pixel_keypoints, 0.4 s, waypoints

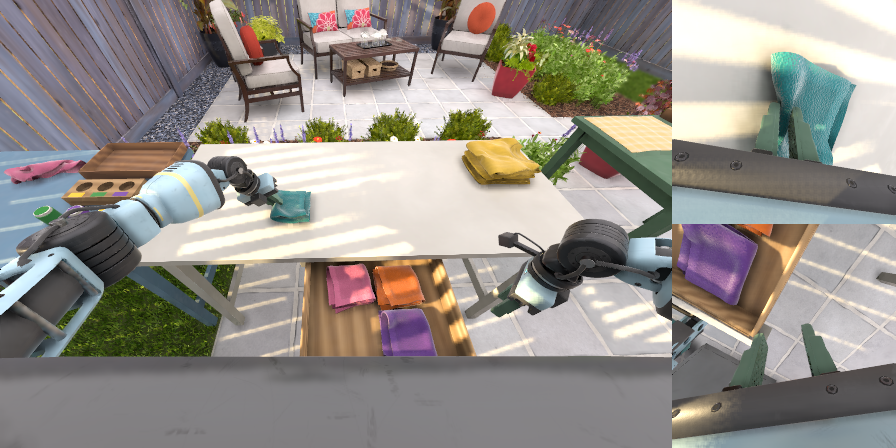R 366 175 502, -12 67 73, 70 -47 54, 39. L -196 -72 756, 36 30 88, 90 -36 -25, 12. Base. Head 0 52. Camera 1361, 0 -62 -78

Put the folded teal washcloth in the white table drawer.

R707576500 L418396356447434378440436376 B500500500 E501500
